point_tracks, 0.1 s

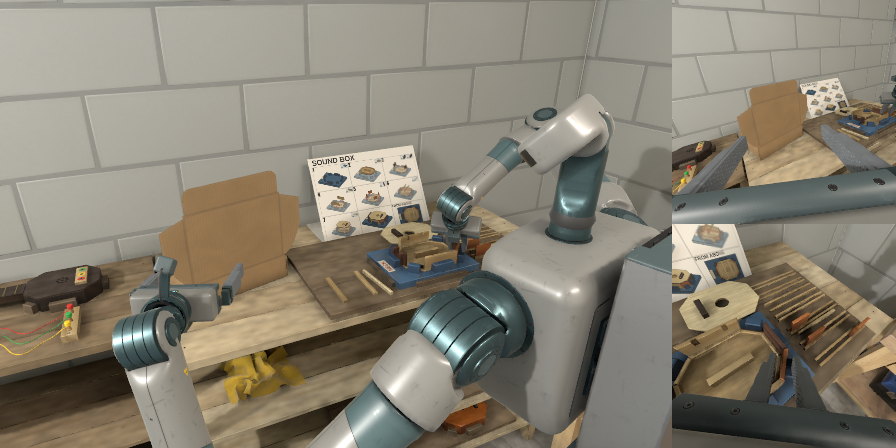R 361 66 1412, 25 45 86, 93 14 -34, 28. L -252 91 895, 2 -25 97, 100 -4 -3, 128. Base. Camera 737, -2 -91 -41
0: (455.3, 227.4, 1.309)
1: (448.5, 243.9, 1.420)
2: (464.7, 246.4, 1.404)
10: (180.2, 296.9, 0.778)
11: (240.4, 270.1, 0.893)
12: (162.5, 272.6, 0.897)
base: (0.000, 0.000, 0.000)

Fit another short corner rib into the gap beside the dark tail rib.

0: (455.4, 227.1, 1.307)
1: (448.5, 243.6, 1.419)
2: (464.8, 246.2, 1.402)
10: (180.3, 296.8, 0.778)
11: (240.4, 270.0, 0.892)
12: (162.5, 272.5, 0.896)
